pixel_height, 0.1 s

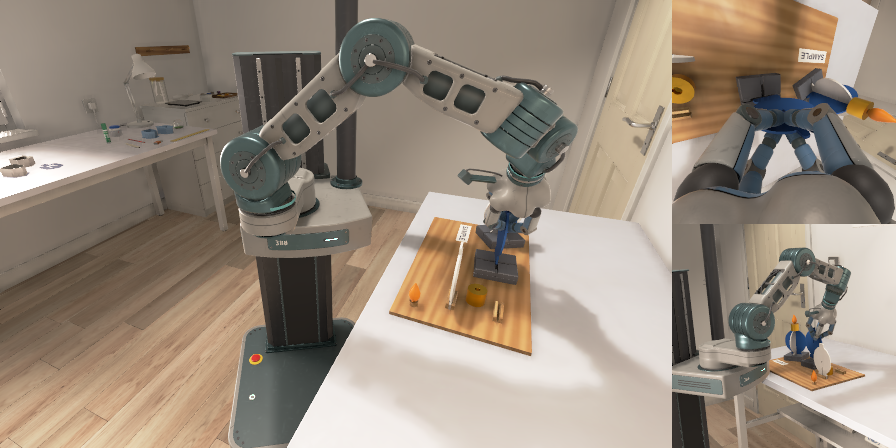R 359 354 664, 19 85 49, 87 -38 31, 5, tips 0 -11 157, 11 0 156, 0 13 157, -13 0 157. Base. Camera 503, -1 47 88, 100 1 0

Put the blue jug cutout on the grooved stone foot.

R505222146500502500495t500517490i476500484m500475484r525500484 B500500500
